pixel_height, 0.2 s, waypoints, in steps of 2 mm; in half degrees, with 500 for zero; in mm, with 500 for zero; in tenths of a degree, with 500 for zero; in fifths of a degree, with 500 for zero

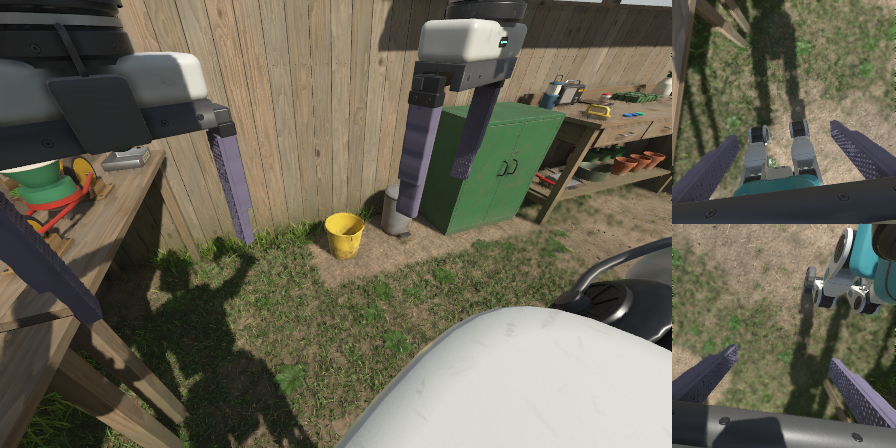R 132 154 295, 0 100 0, -72 0 -70, 128. L -154 174 175, 0 100 0, 72 0 70, 128. Base. Head -44 36. Camera 1321, 0 59 81, 100 0 0

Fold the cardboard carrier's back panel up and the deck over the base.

R435184583500500500500 L175261574500500500500 B550502535
